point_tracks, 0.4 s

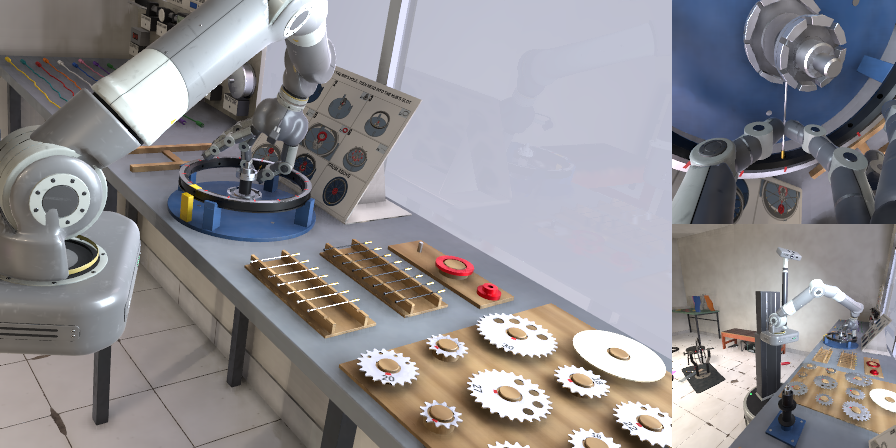R -167 -113 1505, -43 74 52, -89 -46 -8, 0, tips 0 -11 176, 30 106 171, 0 9 178, -30 105 171. Base. Camera 552, 15 -91 -38
0: (278.3, 124.6, 1.442)
1: (260.8, 172.3, 1.505)
2: (252.5, 167.9, 1.504)
3: (0.000, -0.011, 0.176)
4: (0.030, 0.106, 0.171)
5: (0.000, 0.009, 0.178)
6: (-0.030, 0.105, 0.171)
base: (0.000, 0.000, 0.000)

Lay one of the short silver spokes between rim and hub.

0: (278.3, 130.4, 1.432)
1: (261.0, 174.2, 1.507)
2: (252.6, 169.8, 1.505)
3: (0.000, -0.007, 0.174)
5: (0.000, 0.002, 0.175)
